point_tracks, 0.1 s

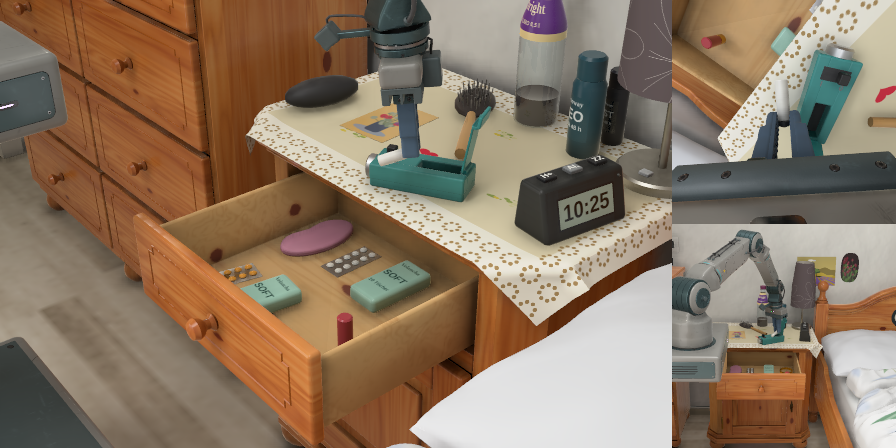R 92 -99 1144, 13 88 47, 13 -48 87, 12. Camera 734, -2 -86 -50
0: (400.6, 49.6, 1.088)
1: (409.1, 148.4, 1.130)
2: (410.6, 137.9, 1.157)

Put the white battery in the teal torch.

0: (414.8, 37.1, 1.106)
1: (423.1, 133.5, 1.151)
2: (427.7, 127.3, 1.167)
